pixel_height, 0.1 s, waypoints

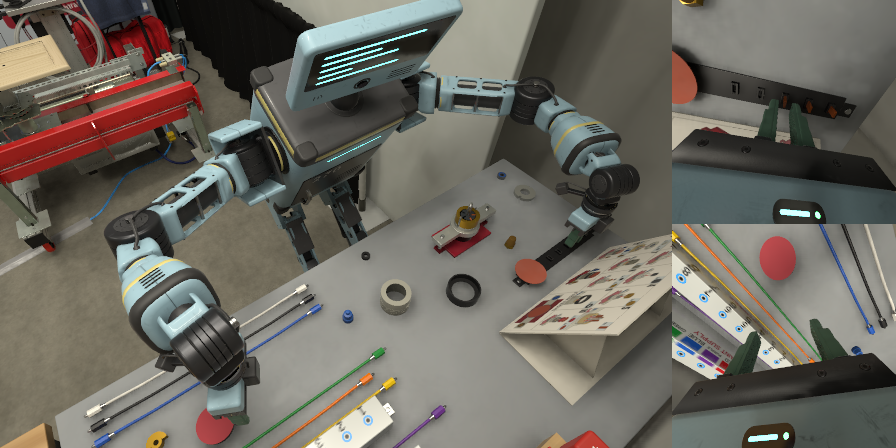R -185 703 215, 0 100 0, -15 0 99, 70. L 589 846 637, 0 100 0, 83 0 56, 17. Base. Camera 884, -3 77 64, 100 4 0

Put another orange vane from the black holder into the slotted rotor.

R240393183500499500500 L572239035500500500500 B500500500
